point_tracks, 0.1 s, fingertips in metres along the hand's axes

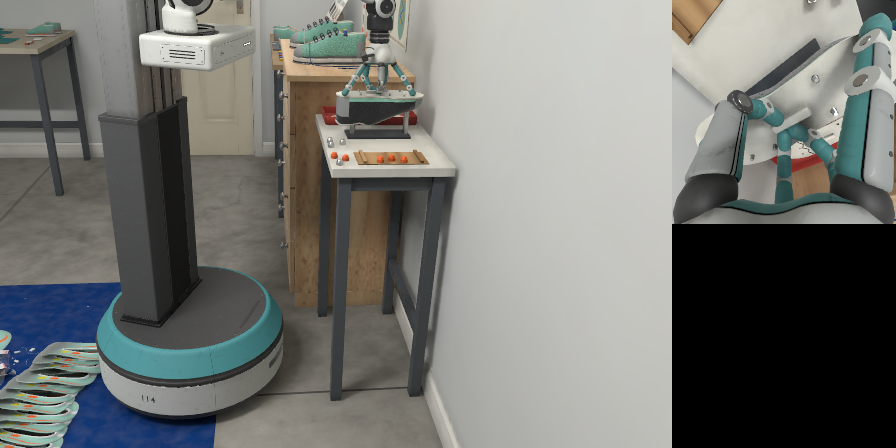R 127 -401 1835, -1 93 37, -11 -37 92, 10, tips 0 -14 133, 105 -35 136, 6 11 133, -7 11 132, -102 -33 138. Camera 1379, 3 -90 -43
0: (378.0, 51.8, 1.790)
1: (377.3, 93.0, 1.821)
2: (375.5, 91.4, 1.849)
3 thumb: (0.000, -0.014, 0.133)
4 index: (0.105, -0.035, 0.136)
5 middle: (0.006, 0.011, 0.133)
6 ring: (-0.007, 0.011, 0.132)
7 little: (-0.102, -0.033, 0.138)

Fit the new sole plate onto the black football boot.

0: (378.2, 51.7, 1.790)
1: (377.4, 93.1, 1.821)
2: (375.7, 91.4, 1.849)
3 thumb: (0.000, -0.015, 0.133)
4 index: (0.105, -0.035, 0.137)
5 middle: (0.006, 0.012, 0.133)
6 ring: (-0.007, 0.012, 0.132)
7 little: (-0.101, -0.033, 0.138)
